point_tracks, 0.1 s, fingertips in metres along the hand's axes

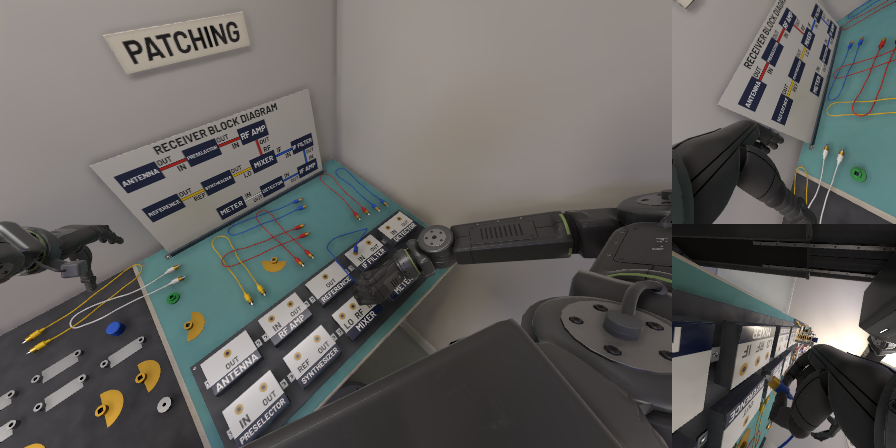R 43 142 558, -75 10 65, -40 72 -57, 1, tips 15 29 90, 16 47 91, 5 38 52, -8 36 47, -18 35 43. L -436 70 459, -17 63 75, 11 77 -62, 81, tips 13 10 103, 18 -89 104, 3 -90 105, -11 -90 102, -24 -88 86. Base. Head -22 51. Camera 1454, 0 -63 -78
0: (402.6, 289.2, 0.480)
1: (355.4, 281.3, 0.564)
2: (352.1, 289.2, 0.552)
3 thumb: (0.015, 0.029, 0.090)
4 index: (0.016, 0.047, 0.091)
5 middle: (0.005, 0.038, 0.052)
6 ring: (-0.008, 0.036, 0.047)
7 little: (-0.018, 0.035, 0.043)
10: (60.1, 219.3, 0.369)
11: (89.7, 285.3, 0.428)
12: (115.3, 238.6, 0.491)
13 thumb: (0.013, 0.010, 0.103)
14 index: (0.018, -0.089, 0.104)
15 middle: (0.003, -0.090, 0.105)
16 ring: (-0.011, -0.090, 0.102)
17 little: (-0.024, -0.088, 0.086)
base: (0.000, 0.000, 0.000)
head: (-0.377, 0.891)

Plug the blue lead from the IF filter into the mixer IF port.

0: (402.4, 289.3, 0.482)
1: (355.3, 281.8, 0.566)
2: (352.2, 289.4, 0.554)
3 thumb: (0.017, 0.041, 0.084)
4 index: (0.018, 0.034, 0.082)
5 middle: (0.005, 0.037, 0.053)
6 ring: (-0.009, 0.036, 0.047)
10: (59.9, 219.4, 0.368)
11: (89.7, 285.4, 0.428)
12: (115.3, 238.6, 0.490)
